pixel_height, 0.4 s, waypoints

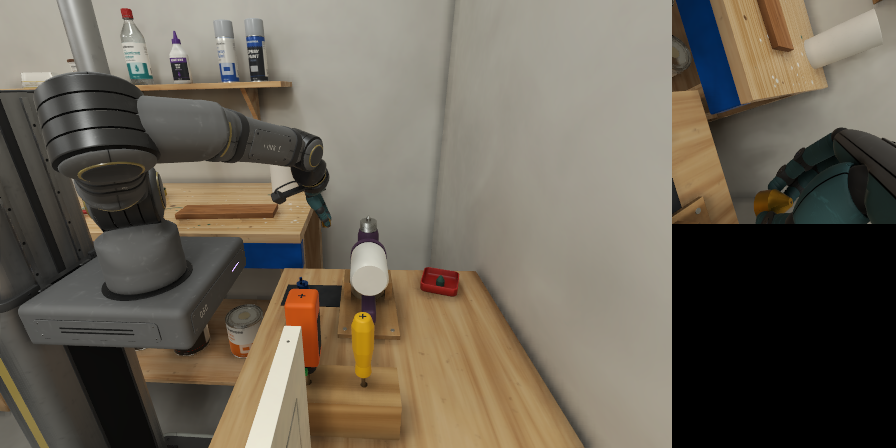R -31 282 703, 35 93 6, -20 1 98, 15, tips 13 26 104, 17 54 105, 3 53 104. Base. Camera 486, -1 38 92, 100 2 0

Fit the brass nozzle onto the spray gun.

R357204243500510500486t501509498i500492498m500498499 B500500500
